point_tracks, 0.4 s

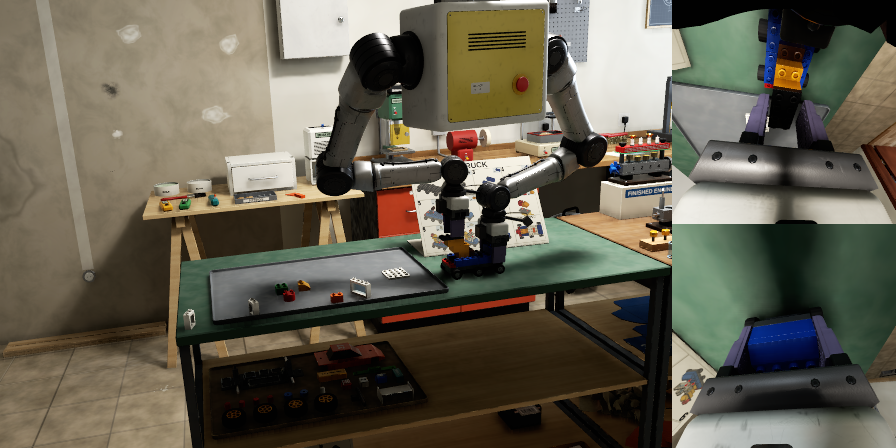R 453 89 1780, 6 96 26, 22 24 -94, 63. L 332 18 1733, 6 96 26, 22 24 -95, 36. Camera 1436, -6 -96 -26
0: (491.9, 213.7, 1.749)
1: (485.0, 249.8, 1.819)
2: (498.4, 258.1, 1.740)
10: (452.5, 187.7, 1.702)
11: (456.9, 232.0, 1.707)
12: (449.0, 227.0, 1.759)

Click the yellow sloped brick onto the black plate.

0: (491.8, 213.7, 1.749)
1: (485.8, 250.2, 1.814)
2: (497.5, 257.6, 1.745)
10: (429.7, 185.2, 1.691)
11: (434.1, 229.7, 1.696)
12: (427.0, 224.8, 1.749)
